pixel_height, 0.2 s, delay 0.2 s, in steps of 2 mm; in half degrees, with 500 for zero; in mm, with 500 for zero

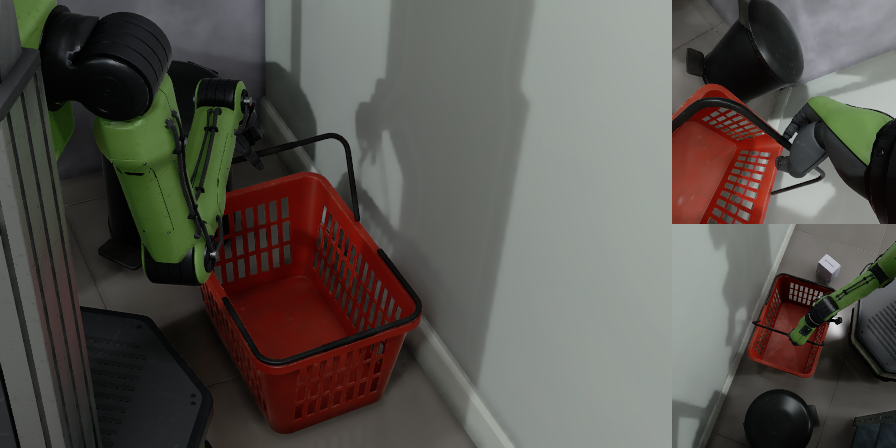R -97 1198 1532, 43 90 2, -26 10 96, 10, tips 12 30 123, 16 65 124, 7 45 66, -10 41 60. Camera 1603, 2 66 75, 100 -4 0

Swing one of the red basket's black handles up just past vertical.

R269171215501504491520t502490502i498519501m500499507r500499506
